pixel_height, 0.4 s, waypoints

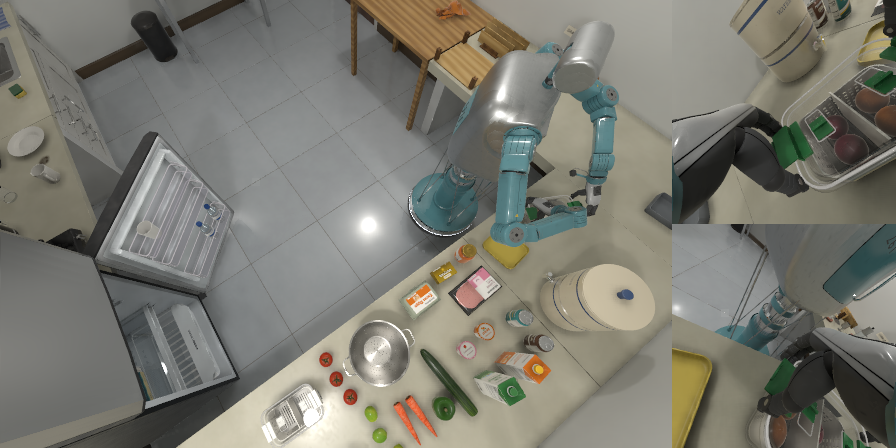R 812 1266 519, -1 100 0, -25 0 97, 68, tips 18 7 125, 21 89 126, 5 90 126. L 1028 1265 551, 0 100 0, -21 0 98, 71, tips 14 -5 124, 20 -91 125, 4 -90 125. Base. Camera 1974, -5 93 36, 100 6 0

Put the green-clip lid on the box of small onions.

R528213706500500500502t497498500i500500500m499500500 L575205706500501501499t501500500i502501500m500500500 B500500500
